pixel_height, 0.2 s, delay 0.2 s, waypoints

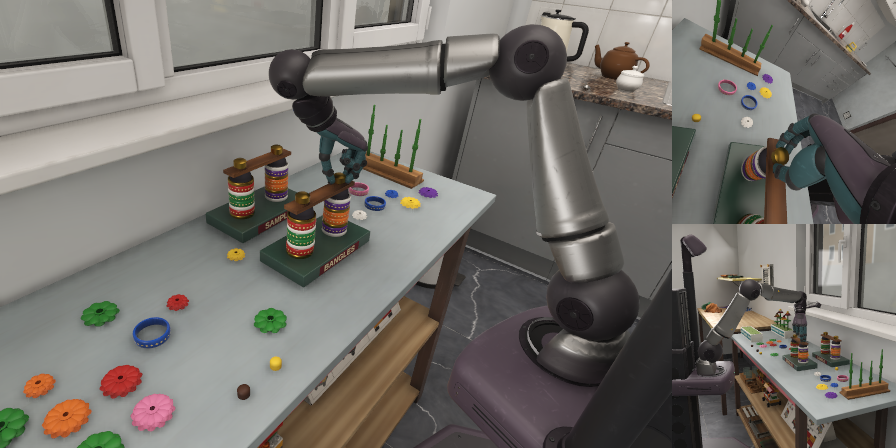R 37 376 786, 0 100 1, 89 0 46, 19, tips 14 30 124, 23 64 125, 6 63 125, -10 43 56, -22 42 51. Base. Camera 536, 4 53 85, 100 -8 0

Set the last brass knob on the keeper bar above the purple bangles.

R337175160500500500512t500493500i500508500m500508500r500500501l500500501 B500500500
